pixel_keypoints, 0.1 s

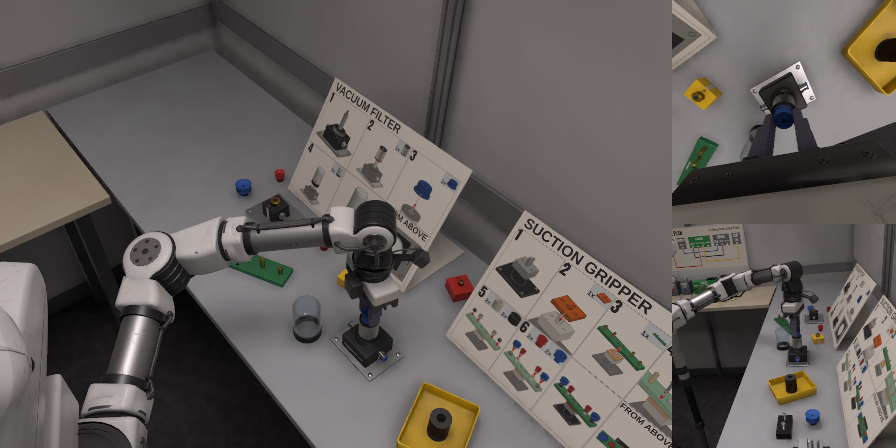R 61 161 1090, 0 70 71, 40 65 -64, 25. Camera 1010, 1 -70 -71

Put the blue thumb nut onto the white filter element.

R535566501528612505537649497
